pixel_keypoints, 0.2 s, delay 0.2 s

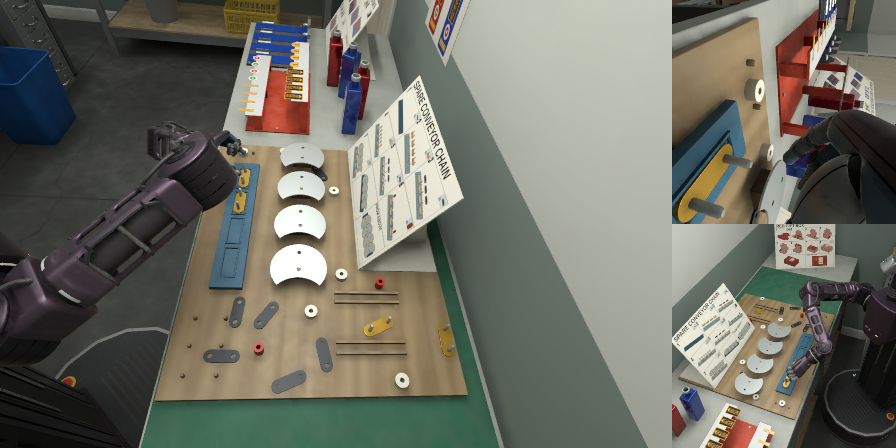R -248 -162 882, 68 44 59, -1 -80 61, 44, tips 13 1 104, 13 78 105, 5 37 63, -8 34 55, -18 33 50. Base. Camera 1527, 11 -61 -78

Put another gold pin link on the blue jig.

R377364448413431456422395461t500489499i500511498m500500500r500500500l500500500 B500500500
